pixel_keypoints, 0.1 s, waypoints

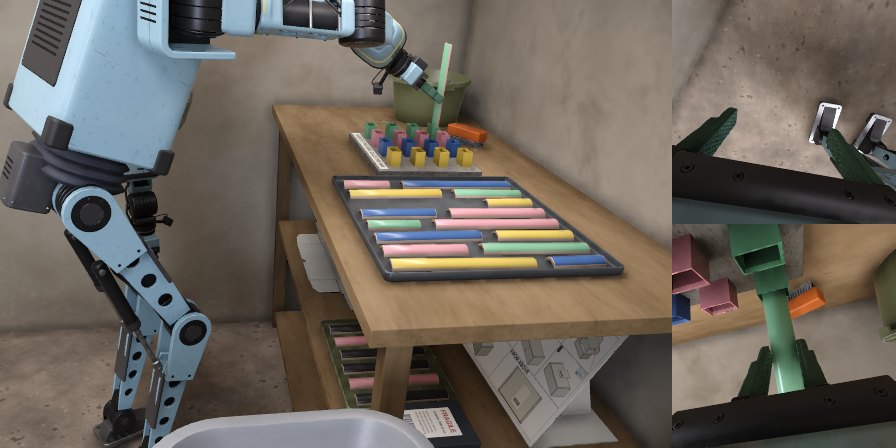R 262 -335 1672, 75 52 40, -19 -41 89, 31. L -565 134 1899, -7 92 39, 61 35 -71, 110. Base. Camera 1287, 7 -92 -39

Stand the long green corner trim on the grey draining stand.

R566266500599310508597307492 L308511500319579500302553500 B500500500
